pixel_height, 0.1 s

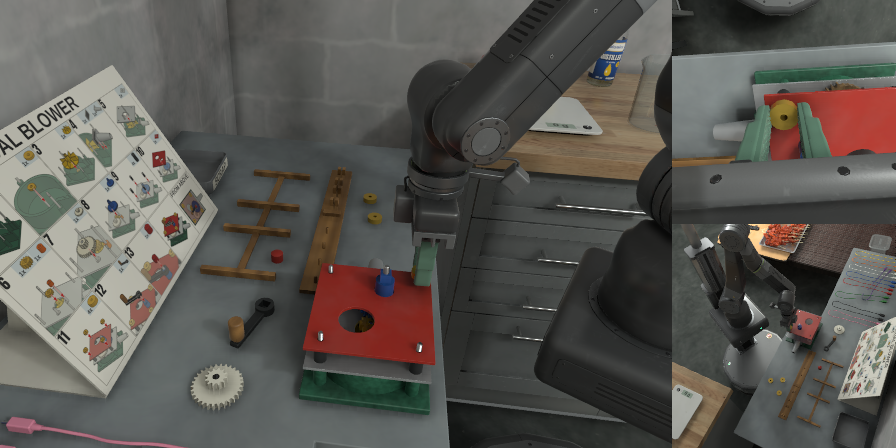R 126 407 513, 0 100 0, -9 0 -100, 24. Base. Camera 514, 2 55 83, 100 -3 0

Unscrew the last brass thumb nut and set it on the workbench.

R421266108500500500476 B500500500
